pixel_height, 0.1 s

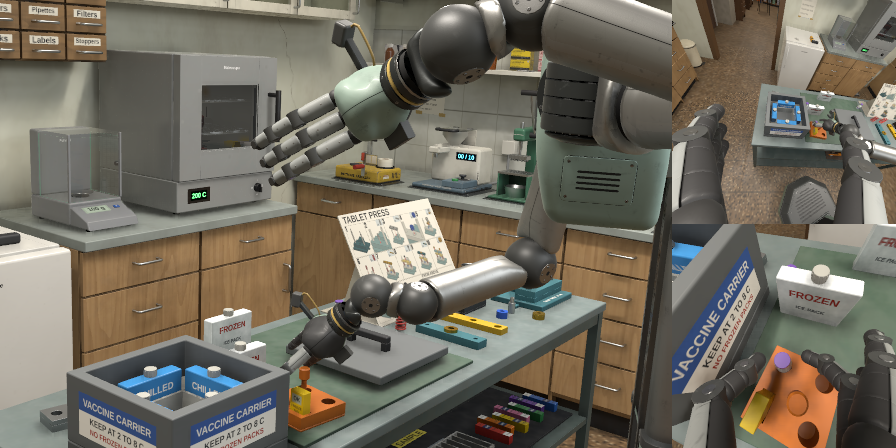R -72 588 1459, -66 72 21, 30 -1 96, 40, tips 0 -30 145, 23 91 138, 0 28 146, -23 91 138. L -17 111 984, -59 52 62, 65 -14 74, 126, tips 0 76 145, 23 -74 147, 0 -74 147, -23 -74 147. Base. Camera 678, 1 20 98, 100 -5 0

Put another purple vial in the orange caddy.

R285350125500506500504t500499500i500511492m500502500r500511492 L316144567500500500500 B500500500
